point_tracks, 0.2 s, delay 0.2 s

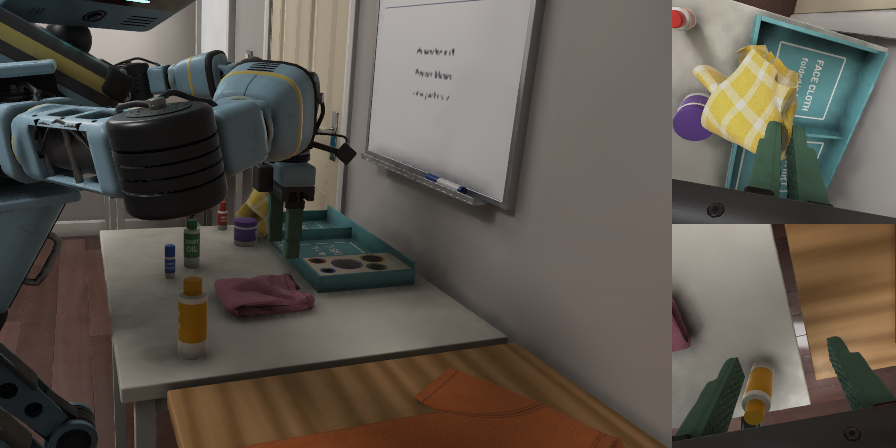R -77 25 900, -7 96 27, 38 28 -88, 70. L -170 -176 1575, 18 92 35, 90 -30 32, 7. Base. Camera 1248, 7 -96 -26
0: (286.2, 158.6, 0.868)
1: (273.1, 231.3, 0.940)
2: (291.9, 249.8, 0.861)
10: (257.8, 107.3, 1.533)
11: (273.3, 152.3, 1.580)
12: (263.4, 155.1, 1.571)
base: (0.000, 0.000, 0.000)

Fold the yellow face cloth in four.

0: (286.1, 158.6, 0.868)
1: (273.1, 231.3, 0.940)
2: (291.8, 249.8, 0.861)
10: (273.4, 110.7, 1.548)
11: (289.2, 154.9, 1.594)
12: (279.9, 157.7, 1.586)
